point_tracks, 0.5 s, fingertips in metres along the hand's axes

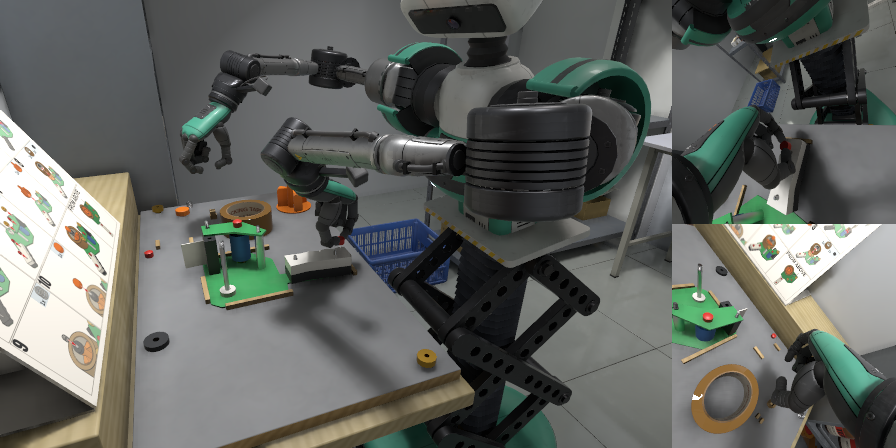R -257 -104 891, 0 90 43, -72 30 -62, 14, tips 17 26 106, 17 68 107, 7 43 74, -10 40 66, -21 39 59. L 5 33 763, 1 90 44, -55 37 -75, 4, tips 18 -32 107, 18 -58 109, 7 -44 63, -9 -41 57, -21 -41 51. Base. Camera 440, -1 -90 -43
0: (200.7, 112.0, 0.839)
1: (216.2, 169.8, 0.901)
2: (200.9, 173.7, 0.880)
3 thumb: (0.017, 0.026, 0.106)
4 index: (0.017, 0.068, 0.107)
5 middle: (0.007, 0.043, 0.074)
6 ring: (-0.010, 0.040, 0.066)
7 little: (-0.021, 0.039, 0.059)
10: (337.6, 176.8, 0.711)
11: (334.2, 244.6, 0.754)
12: (341.5, 239.2, 0.772)
13 thumb: (0.018, -0.032, 0.107)
14 index: (0.018, -0.058, 0.109)
15 middle: (0.007, -0.044, 0.063)
16 ring: (-0.009, -0.041, 0.057)
17 little: (-0.021, -0.041, 0.051)
base: (0.000, 0.000, 0.000)

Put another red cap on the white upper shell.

0: (200.9, 111.9, 0.839)
1: (216.4, 169.7, 0.902)
2: (201.1, 173.5, 0.880)
4 index: (0.017, 0.068, 0.108)
5 middle: (0.007, 0.043, 0.073)
6 ring: (-0.010, 0.040, 0.065)
10: (331.4, 180.8, 0.715)
11: (329.3, 247.6, 0.760)
12: (334.8, 242.8, 0.776)
13 thumb: (0.018, -0.036, 0.104)
14 index: (0.020, -0.048, 0.103)
16 ring: (-0.010, -0.043, 0.055)
